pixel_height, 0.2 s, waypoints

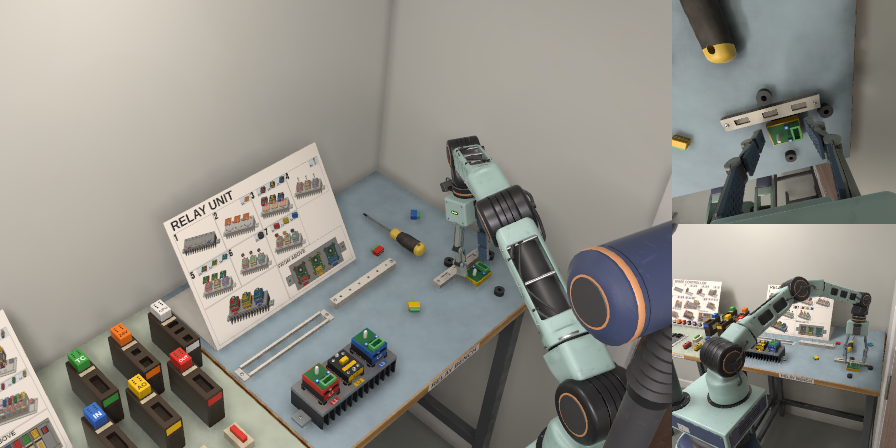R 369 1341 1435, 18 97 -19, 71 0 71, 70. Base. Camera 1382, 2 65 76, 100 -4 0

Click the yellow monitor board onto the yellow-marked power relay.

R472264028500500500500
